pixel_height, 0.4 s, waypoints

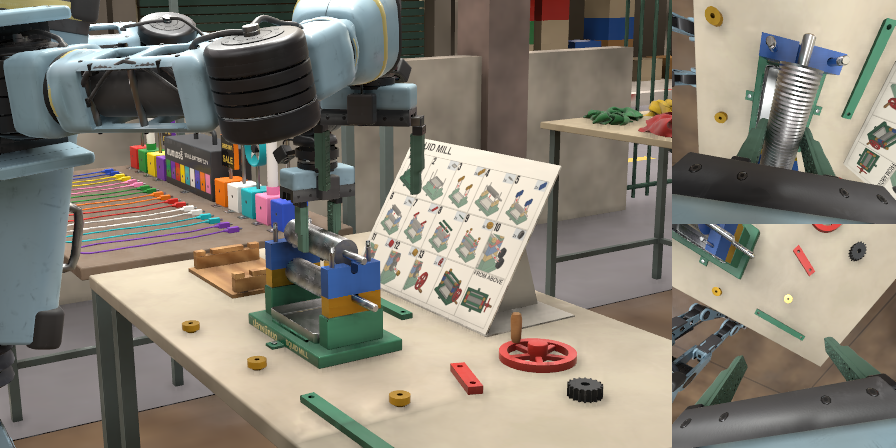R 37 229 1205, 0 100 -1, 96 0 -28, 106. L -36 385 1526, -1 100 0, 87 1 49, 43. Base. Camera 544, 0 23 97, 100 2 0

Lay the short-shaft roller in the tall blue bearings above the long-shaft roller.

R368181315500500500500 L317245153500500499490 B500500500
